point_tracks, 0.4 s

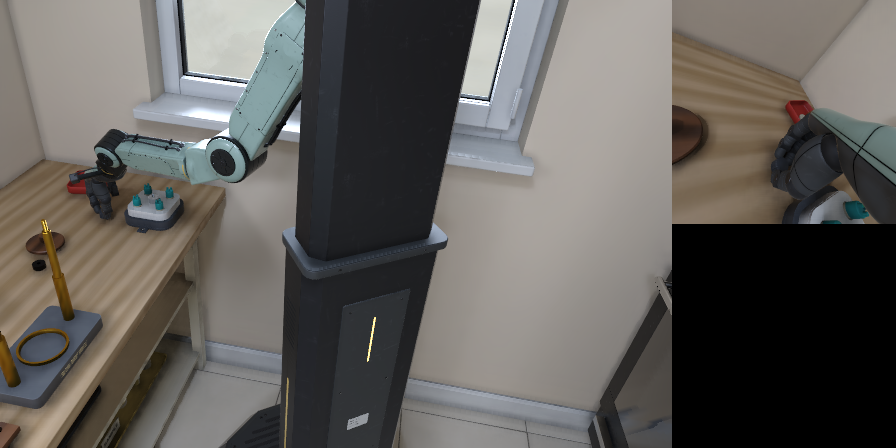R -617 -37 1432, -8 83 56, -62 -48 62, 18, tips 20 38 148, 30 75 150, 8 75 150, -13 48 77. Base. Camera 841, 8 -83 -56
0: (95.4, 169.2, 1.364)
1: (105.7, 212.3, 1.420)
2: (100.7, 205.7, 1.443)
3: (0.020, 0.038, 0.148)
4: (0.030, 0.075, 0.150)
5: (0.008, 0.075, 0.150)
6: (-0.013, 0.048, 0.077)
base: (0.000, 0.000, 0.000)

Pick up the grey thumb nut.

0: (95.8, 147.5, 1.333)
1: (105.7, 190.9, 1.394)
2: (101.7, 187.3, 1.407)
3: (0.020, 0.049, 0.145)
4: (0.029, 0.069, 0.149)
5: (0.008, 0.069, 0.148)
6: (-0.013, 0.048, 0.073)
